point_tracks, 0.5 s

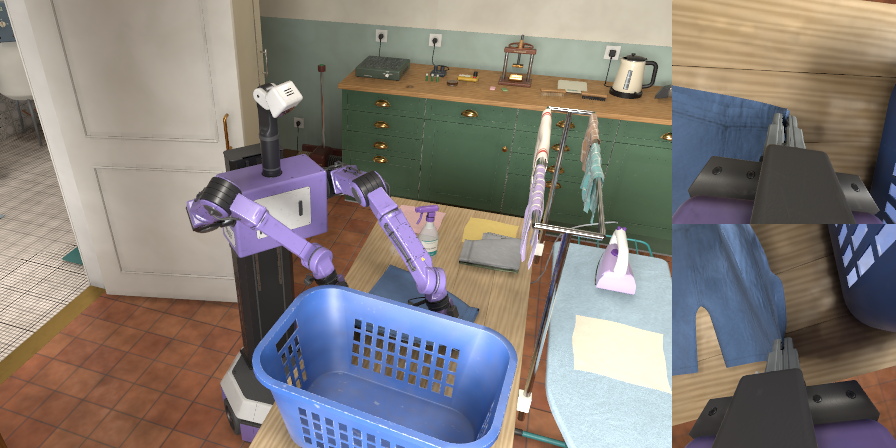R 28 281 1709, 41 87 29, -46 47 -75, 3. L 340 346 1669, 33 89 32, -47 45 -76, 7. Base. Camera 2032, -1 -85 -53
0: (328.2, 282.5, 1.674)
1: (346.1, 313.2, 1.717)
2: (342.6, 317.7, 1.700)
10: (438.3, 305.6, 1.631)
11: (447.9, 342.4, 1.658)
12: (450.8, 336.8, 1.679)
base: (0.000, 0.000, 0.000)

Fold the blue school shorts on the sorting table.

0: (337.4, 254.1, 1.687)
1: (354.7, 285.5, 1.730)
2: (351.8, 289.2, 1.714)
10: (443.0, 289.8, 1.643)
11: (452.3, 327.3, 1.666)
12: (455.3, 322.1, 1.688)
